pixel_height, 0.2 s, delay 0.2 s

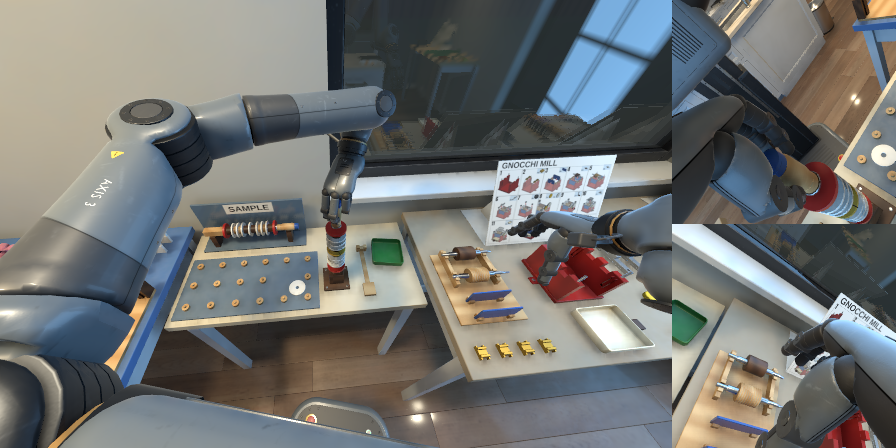R 399 376 269, 0 100 0, 15 0 99, 96, tips 17 -13 122, 29 106 123, 6 107 125, -18 107 121. L 0 382 403, 1 100 0, 34 0 94, 33, tips 17 -22 123, 26 -72 125, 6 -72 125, -13 -40 67. Head 8 47. Camera 715, 0 73 68, 100 0 0

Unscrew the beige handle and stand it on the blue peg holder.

R530252339 L335209333500500500492t500495500i500505500m500505500r500500500
